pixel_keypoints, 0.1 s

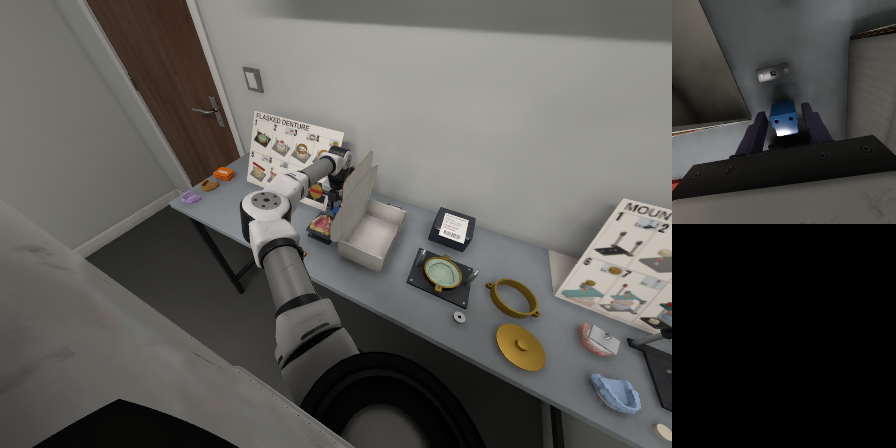R 8 -54 865, -1 68 73, 87 36 -33, 48. Base. Head 28 47. Camera 627, 0 -68 -73

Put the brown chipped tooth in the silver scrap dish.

R501435487493469488509478488 B500500500
